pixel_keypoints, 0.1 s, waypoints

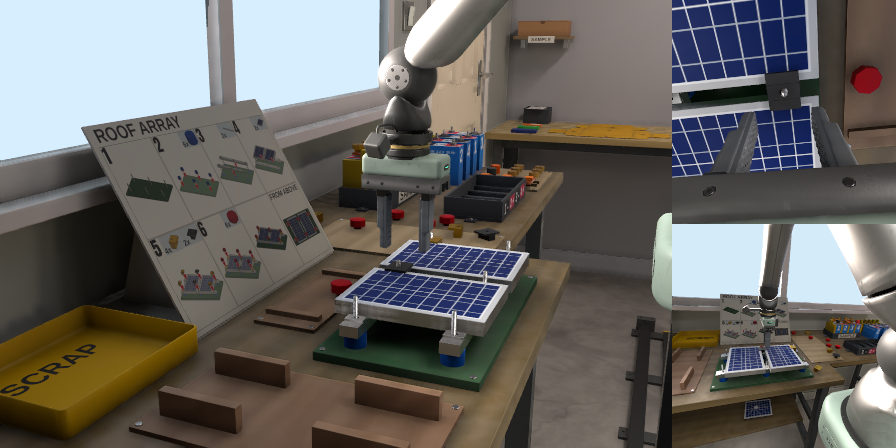R 95 23 1000, 1 97 25, -90 -10 42, 46. Base. Camera 1197, -1 -97 -26

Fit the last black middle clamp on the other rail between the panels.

R598375584616499579576489585 B499500500
